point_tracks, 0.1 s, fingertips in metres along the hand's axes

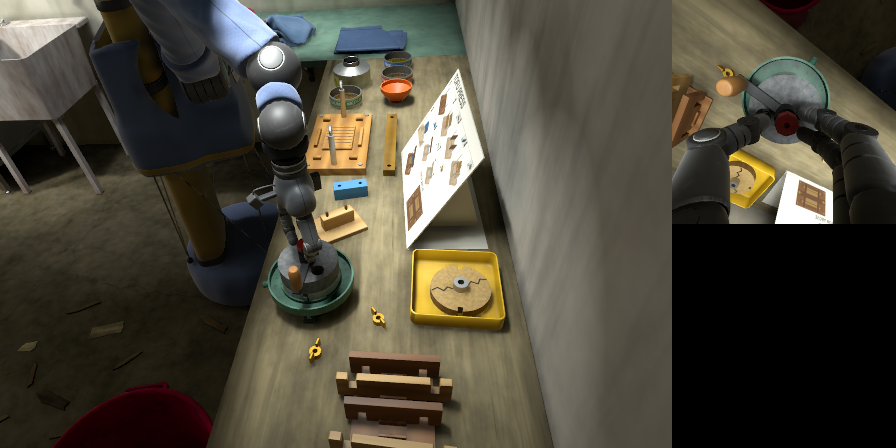R -62 38 907, 9 74 67, -40 -59 71, 35, tips 0 -30 176, 15 28 178, -15 28 178. Base. Camera 796, -9 -74 -67
0: (294.5, 194.9, 0.827)
1: (308.4, 251.1, 0.888)
2: (298.6, 233.9, 0.927)
3 thumb: (0.000, -0.030, 0.176)
4 index: (0.015, 0.028, 0.178)
5 middle: (-0.015, 0.028, 0.178)
base: (0.000, 0.000, 0.000)

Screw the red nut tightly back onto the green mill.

0: (294.5, 194.4, 0.827)
1: (314.0, 247.6, 0.893)
2: (294.1, 236.0, 0.923)
5 middle: (-0.015, 0.029, 0.177)
